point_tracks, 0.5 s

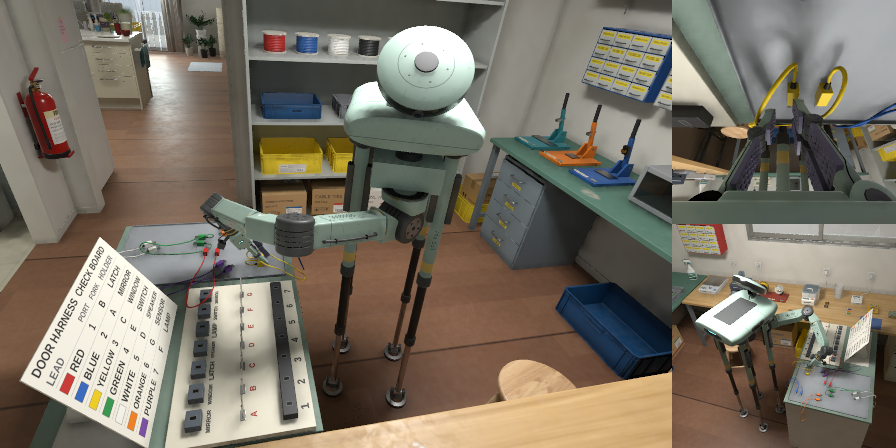R -250 113 1304, 47 66 58, -24 -54 81, 21. Base. Camera 861, 7 -84 -54
0: (239.9, 233.4, 1.234)
1: (262.0, 260.0, 1.287)
2: (261.0, 252.6, 1.321)
base: (0.000, 0.000, 0.000)

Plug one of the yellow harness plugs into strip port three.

0: (233.0, 237.2, 1.247)
1: (254.9, 261.5, 1.309)
2: (254.5, 257.9, 1.325)
